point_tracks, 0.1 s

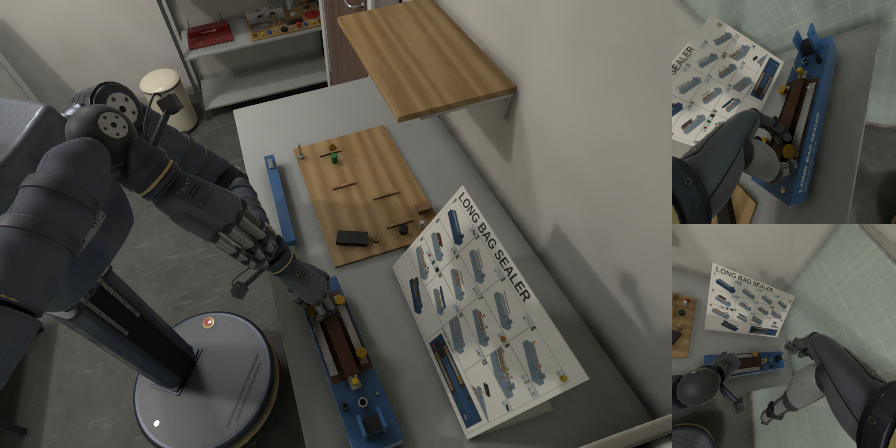R -153 23 614, 8 59 80, 95 20 -24, 96, tips 15 -12 123, 21 106 124, 4 106 125, -13 107 122, -28 104 102. L -53 190 914, 8 60 80, -89 -33 33, 31, tips 15 -25 125, 24 -69 125, 8 -72 125, -10 -40 64, -22 -39 59. Camera 931, -8 -59 -80
0: (207.3, 184.9, 0.518)
1: (200.1, 230.3, 0.628)
2: (268.7, 246.1, 0.600)
3: (0.015, -0.012, 0.123)
4: (0.021, 0.106, 0.124)
5: (0.004, 0.106, 0.125)
6: (-0.013, 0.107, 0.122)
7: (-0.028, 0.104, 0.102)
10: (303.7, 282.2, 0.818)
11: (301.5, 303.4, 0.923)
12: (321.2, 312.4, 0.906)
13: (0.015, -0.025, 0.125)
14: (0.024, -0.069, 0.125)
15: (0.008, -0.072, 0.125)
16: (-0.010, -0.040, 0.064)
17: (-0.022, -0.039, 0.059)

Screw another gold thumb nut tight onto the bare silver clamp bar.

0: (207.7, 184.7, 0.518)
1: (200.4, 230.2, 0.628)
2: (269.0, 246.0, 0.600)
10: (304.3, 282.7, 0.819)
11: (300.8, 305.0, 0.922)
12: (322.2, 310.8, 0.909)
13: (0.015, -0.024, 0.124)
15: (0.007, -0.072, 0.126)
16: (-0.010, -0.040, 0.066)
17: (-0.021, -0.039, 0.059)
